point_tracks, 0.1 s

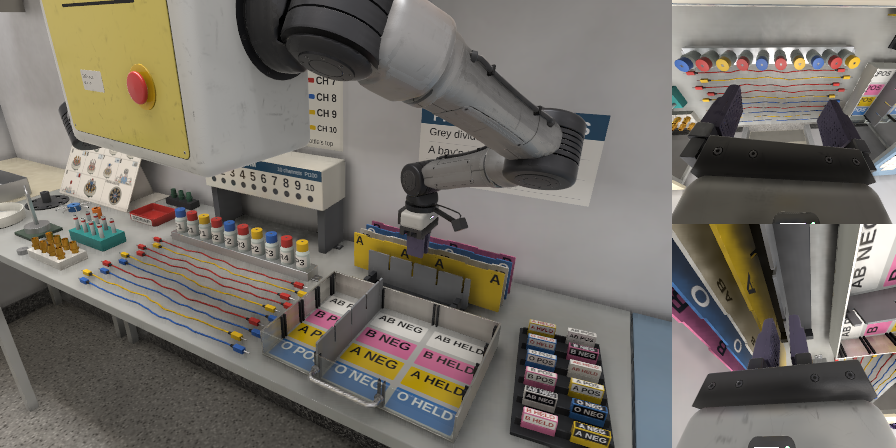R 189 58 1028, 1 91 41, -57 35 -75, 16. L -254 -197 1161, 9 90 42, 75 21 -62, 94. Base. Camera 609, -1 -91 -41
0: (420.2, 199.9, 0.979)
1: (419.9, 245.1, 1.042)
2: (413.3, 251.1, 1.015)
10: (229.2, 101.1, 1.110)
11: (251.9, 150.1, 1.126)
12: (225.0, 145.5, 1.197)
base: (0.000, 0.000, 0.000)

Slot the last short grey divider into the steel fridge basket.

0: (419.9, 204.5, 0.983)
1: (419.6, 249.3, 1.046)
2: (413.0, 255.3, 1.020)
10: (229.2, 101.1, 1.111)
11: (251.9, 150.1, 1.126)
12: (225.0, 145.4, 1.197)
